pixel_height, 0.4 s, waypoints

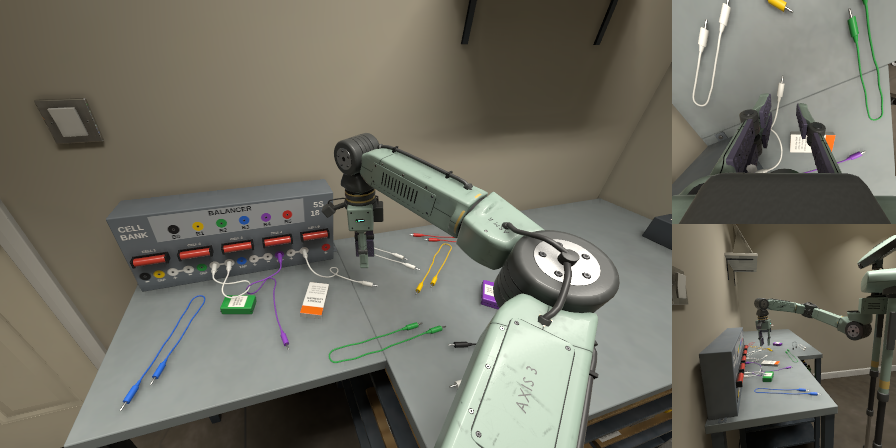R 68 416 529, 11 99 -2, -14 -1 -99, 32. Base. Camera 519, 0 53 85, 100 0 0

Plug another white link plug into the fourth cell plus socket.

R361261073501515502506 B500500500
